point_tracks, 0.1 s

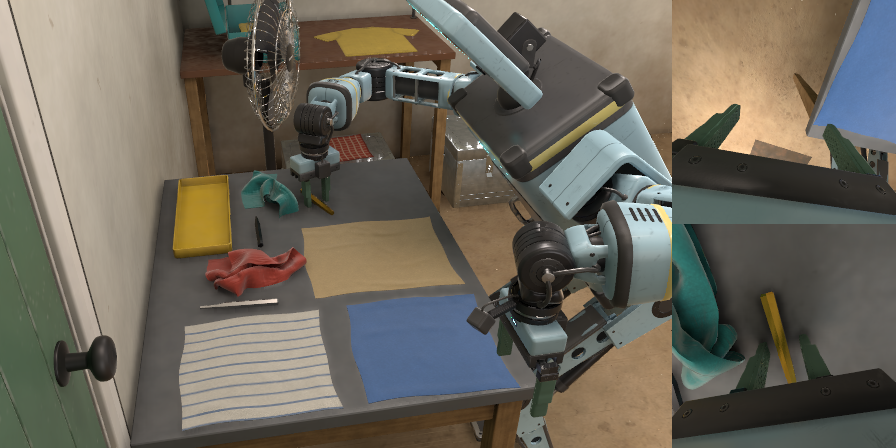R -47 -62 1579, 2 84 54, 84 -31 44, 40. L 264 218 924, 2 85 53, -17 -52 84, 110. Base. Camera 1554, -2 -85 -53
0: (313.6, 153.5, 1.514)
1: (305.1, 201.3, 1.565)
2: (326.1, 194.2, 1.592)
10: (531.6, 310.1, 0.860)
11: (502.3, 344.6, 0.978)
12: (539.4, 409.9, 0.869)
base: (0.000, 0.000, 0.000)

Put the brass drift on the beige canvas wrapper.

0: (313.6, 153.5, 1.514)
1: (305.8, 201.1, 1.566)
2: (325.4, 194.5, 1.591)
